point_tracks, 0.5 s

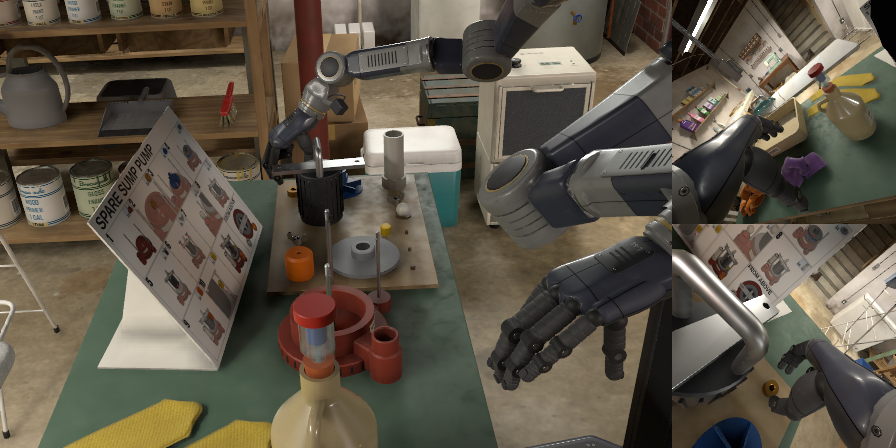R -93 -103 1610, 5 86 51, -95 20 -24, 42, tips 15 18 125, 24 75 125, 6 75 126, -10 40 66, -21 39 59. L 203 128 699, -20 90 38, 96 10 26, 96, tips 15 12 123, 21 -106 124, 4 -106 125, -13 -107 122, -28 -104 102. Base. Camera 789, -5 -86 -51
0: (286.0, 120.6, 1.549)
1: (304.9, 171.0, 1.618)
2: (276.5, 176.4, 1.603)
3: (0.015, 0.018, 0.125)
4: (0.024, 0.075, 0.125)
5: (0.006, 0.075, 0.126)
6: (-0.010, 0.040, 0.066)
7: (-0.021, 0.039, 0.059)
10: (601.4, 246.2, 0.653)
11: (613.3, 367.2, 0.714)
12: (500.2, 360.7, 0.684)
13: (0.015, 0.012, 0.123)
14: (0.021, -0.106, 0.124)
15: (0.004, -0.106, 0.125)
16: (-0.013, -0.107, 0.122)
17: (-0.028, -0.104, 0.102)
base: (0.000, 0.000, 0.000)

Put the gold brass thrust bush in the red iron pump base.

0: (286.6, 131.5, 1.566)
1: (305.4, 181.0, 1.634)
2: (277.1, 186.4, 1.620)
3: (0.015, 0.018, 0.124)
10: (601.6, 246.2, 0.653)
11: (613.3, 367.2, 0.714)
12: (500.3, 360.6, 0.684)
